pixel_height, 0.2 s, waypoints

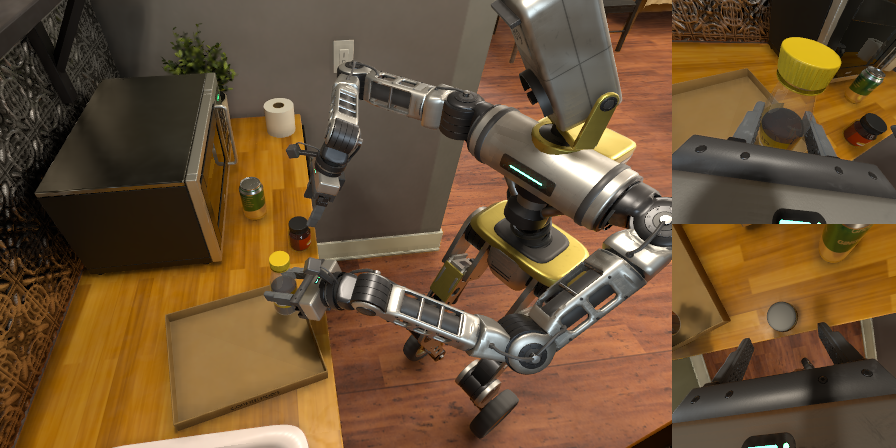R -60 664 708, -35 93 -4, -12 0 99, 89. L -114 665 483, -84 39 38, 41 0 91, 52. Camera 793, 0 71 70, 100 0 0

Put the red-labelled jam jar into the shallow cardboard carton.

R310206129500500501500 L271305126500486501498
